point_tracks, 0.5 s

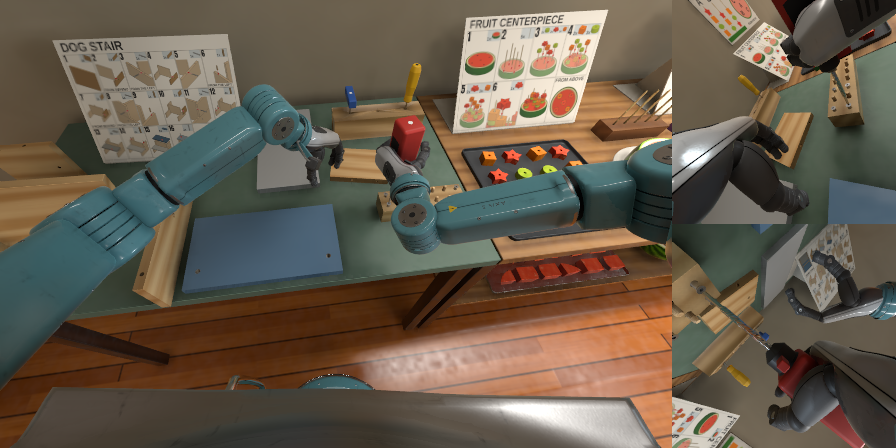R 156 -166 554, 60 -64 48, -80 -52 31, 0, tips 11 24 123, 20 41 108, 6 30 86. L -25 -120 624, 0 56 83, -62 65 -44, 59, tips 15 -10 124, 21 -84 125, 4 -83 125. Base. Camera 1366, 0 -56 -83
0: (381.2, 174.4, 0.496)
1: (416.0, 143.7, 0.551)
2: (407.3, 139.6, 0.557)
3: (0.011, 0.024, 0.123)
4: (0.020, 0.041, 0.108)
5: (0.006, 0.030, 0.086)
10: (322.1, 126.0, 0.525)
11: (312.9, 180.6, 0.607)
12: (334.6, 161.1, 0.642)
13: (0.015, -0.010, 0.124)
14: (0.021, -0.084, 0.125)
15: (0.004, -0.083, 0.125)
base: (0.000, 0.000, 0.000)

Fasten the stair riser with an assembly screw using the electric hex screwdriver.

0: (380.6, 175.2, 0.499)
1: (415.2, 144.8, 0.554)
2: (406.6, 140.7, 0.560)
3: (0.011, 0.052, 0.117)
4: (0.020, 0.032, 0.103)
5: (0.007, 0.024, 0.071)
10: (322.2, 126.1, 0.525)
11: (312.9, 180.7, 0.607)
12: (334.7, 161.2, 0.642)
